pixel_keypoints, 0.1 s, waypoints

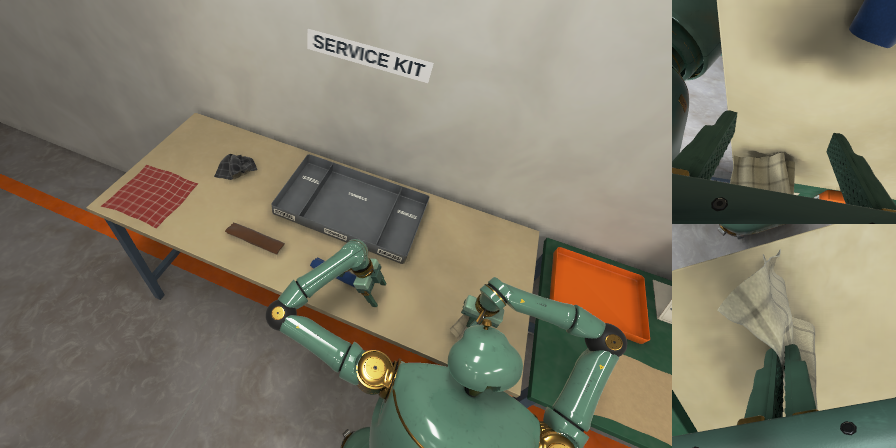R 441 326 1251, -7 62 78, -91 -36 21, 5. L 145 237 1321, 43 70 57, 40 -71 58, 80. Base. Camera 1287, 7 -62 -78

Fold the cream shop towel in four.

R647623500638651499629645501 L528568500 B500499500
